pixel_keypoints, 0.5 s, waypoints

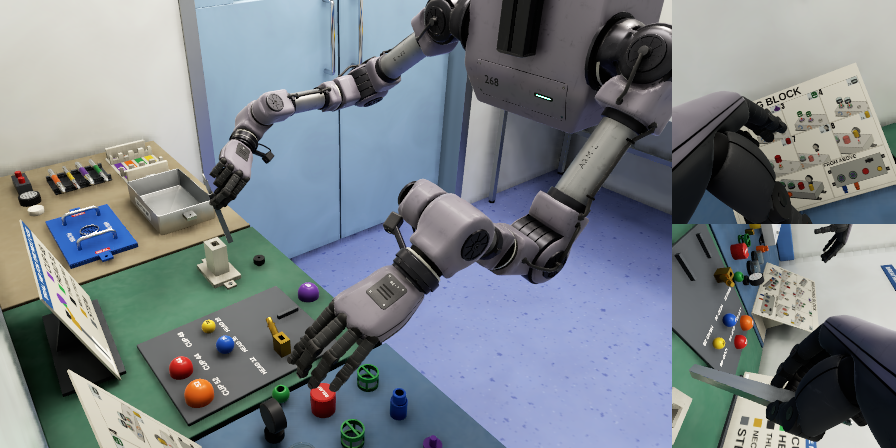R -262 -51 1301, -62 79 0, 38 30 -88, 12, tips 15 33 124, 22 60 126, 5 60 125, -12 43 56, -28 40 51. L -4 164 769, -38 78 49, 69 -11 72, 96, tips 15 12 123, 26 -105 124, 5 -106 125, -16 -106 122, -40 -102 103. Base. Camera 819, -1 -86 -51

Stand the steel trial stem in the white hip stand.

R413403521373456501377461511t505533485i498481492m500484492r500500500l500500500 L534585500 B500500500
